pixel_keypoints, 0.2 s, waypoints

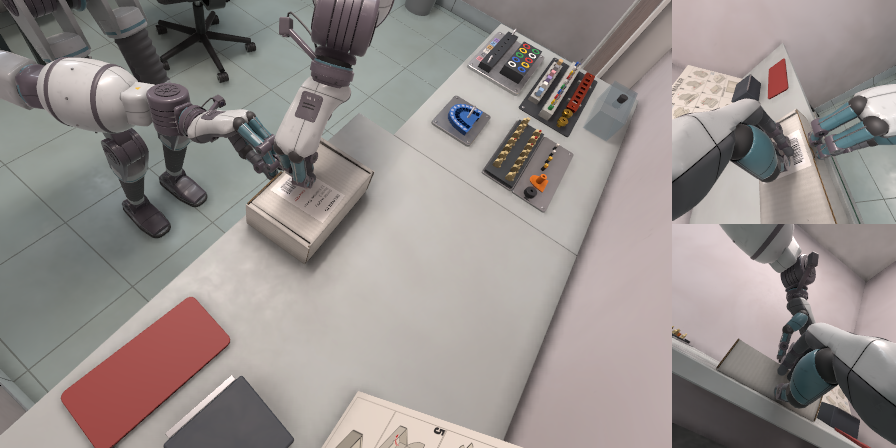R -124 -109 757, 65 74 19, 50 -21 -84, 16, tips 21 40 154, 29 76 154, 6 76 154. L -57 -96 697, -1 49 87, 42 -79 45, 0, tips 19 -49 151, 33 -65 155, 6 -63 154. Base. Camera 1498, 18 -50 -85

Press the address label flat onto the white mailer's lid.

R392343501432420501439411501t500500500i500500500m500500500 L480383469486445474480458474t504479492i498514494m501507496 B500500500
